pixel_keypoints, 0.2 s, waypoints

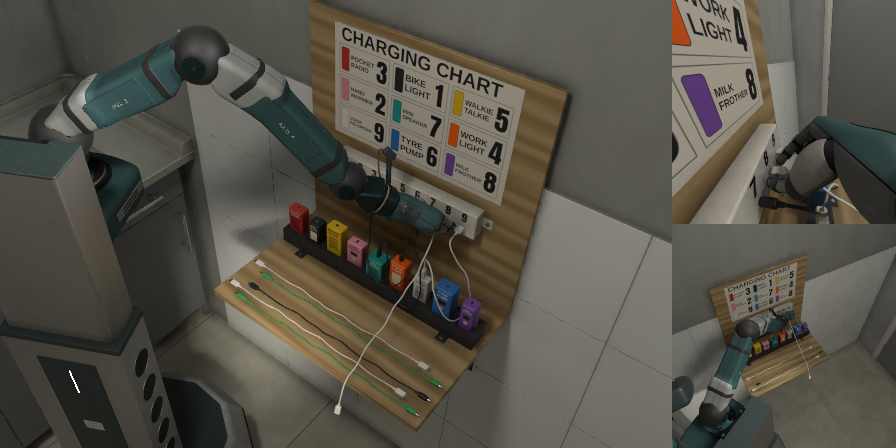R 223 -3 1375, 57 18 80, 66 48 -58, 8, tips 15 29 124, 16 60 125, 6 45 63. Base. Camera 1989, 0 -74 -67

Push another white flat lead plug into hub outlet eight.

R577480500601492499610502499t500501500i500500500m500500501 B500500500
